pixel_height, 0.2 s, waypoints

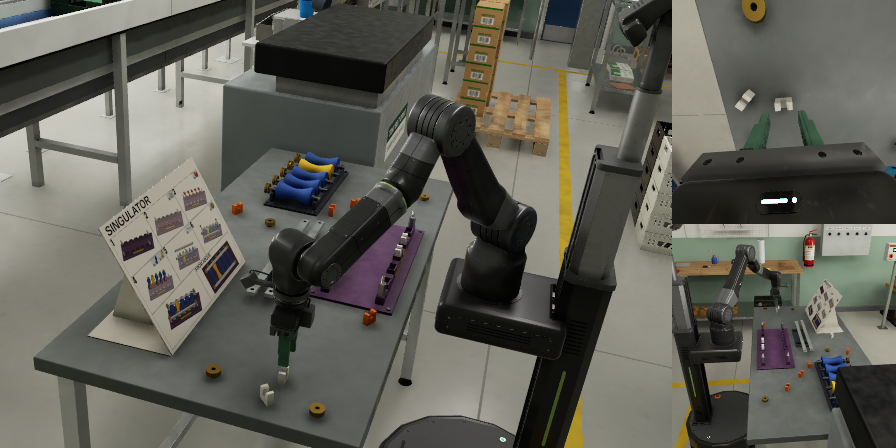R -17 844 1124, 0 100 0, 21 0 98, 40. Base. Camera 916, 4 44 90, 100 -9 0

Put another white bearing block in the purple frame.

R285357058 B500500500
